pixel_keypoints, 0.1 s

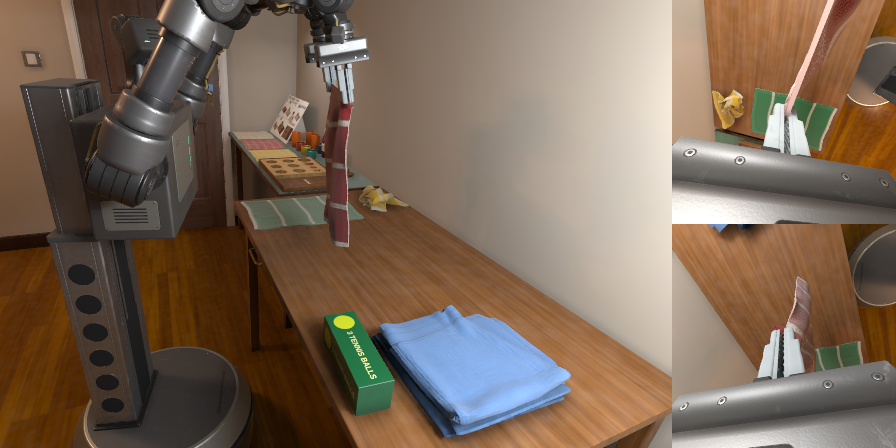R 26 -292 903, 15 89 43, -97 22 -12, 3. L -14 -388 1113, 14 89 43, -93 27 -24, 3. Base. Camera 1353, 6 -91 -41

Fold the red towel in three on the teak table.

R503226499514310498507312499 L488227498493296499497295498 B484499548
